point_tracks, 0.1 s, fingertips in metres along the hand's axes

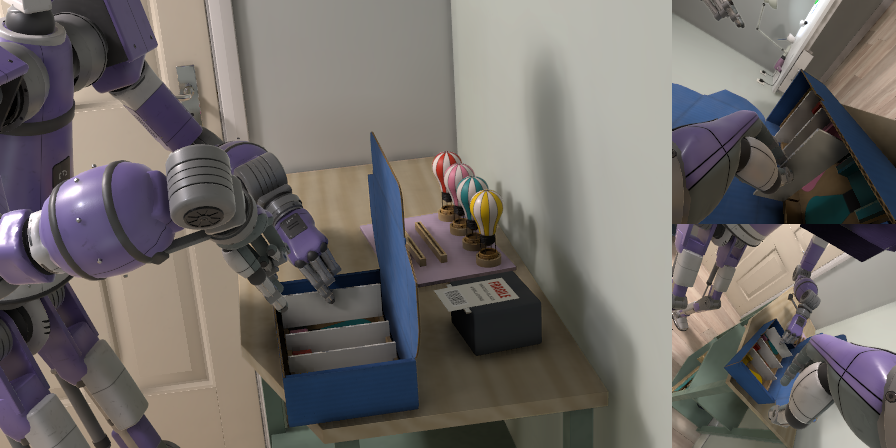R -71 82 1230, 49 78 39, -14 -37 92, 18, tips 15 24 125, 15 70 126, 6 43 74, -10 40 66. L -12 111 1619, 52 81 27, -21 -18 96, 0, tips 15 -41 123, 17 -52 125, 7 -45 62, -10 -43 55. Base. Camera 815, -9 -92 -39
0: (221.9, 213.2, 1.183)
1: (277.0, 298.1, 1.213)
2: (274.3, 284.4, 1.247)
3 thumb: (0.015, 0.024, 0.125)
4 index: (0.015, 0.070, 0.126)
5 middle: (0.006, 0.043, 0.074)
6 ring: (-0.010, 0.040, 0.066)
10: (287.2, 231.7, 1.587)
11: (326.2, 291.7, 1.629)
12: (328.8, 294.8, 1.609)
13 thumb: (0.015, -0.041, 0.123)
14 index: (0.017, -0.052, 0.125)
15 middle: (0.007, -0.045, 0.062)
16 ring: (-0.010, -0.043, 0.055)
base: (0.000, 0.000, 0.000)

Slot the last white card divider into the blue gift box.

0: (221.8, 213.1, 1.183)
1: (276.9, 297.9, 1.213)
2: (274.2, 284.3, 1.247)
10: (287.6, 235.2, 1.589)
11: (326.5, 295.1, 1.631)
12: (329.1, 298.2, 1.612)
13 thumb: (0.020, -0.065, 0.111)
14 index: (0.022, -0.026, 0.111)
16 ring: (-0.010, -0.043, 0.056)
